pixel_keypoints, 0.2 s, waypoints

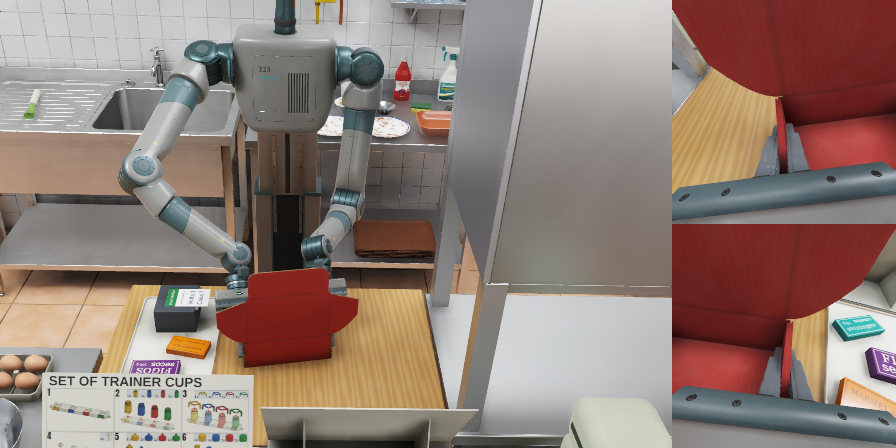R -237 332 1795, 13 94 -32, -98 8 -18, 9. L -21 313 1834, 13 94 -30, -98 7 -19, 9. Base. Camera 1264, 3 -85 -53

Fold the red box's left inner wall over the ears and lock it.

R404622501412689499405690500 L486611502488677502496677501 B500500500
